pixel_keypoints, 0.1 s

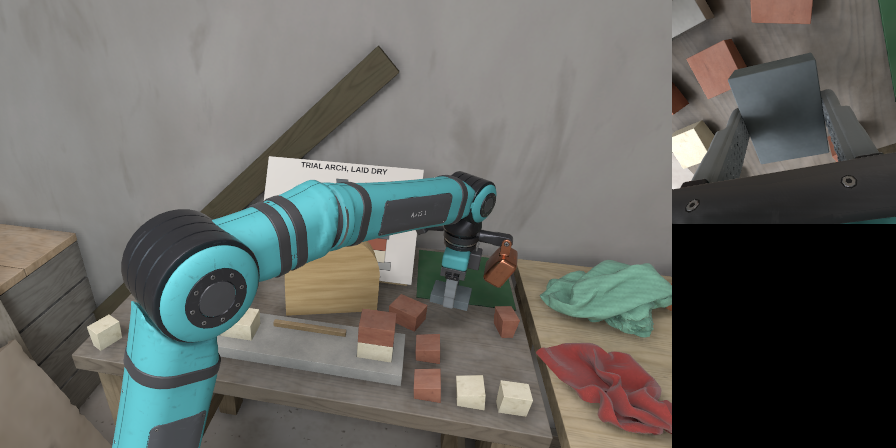R 245 146 955, -2 88 47, 37 -43 82, 57. Base. Camera 696, 2 -88 -48

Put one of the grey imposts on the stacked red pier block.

R605504449594596454599568451
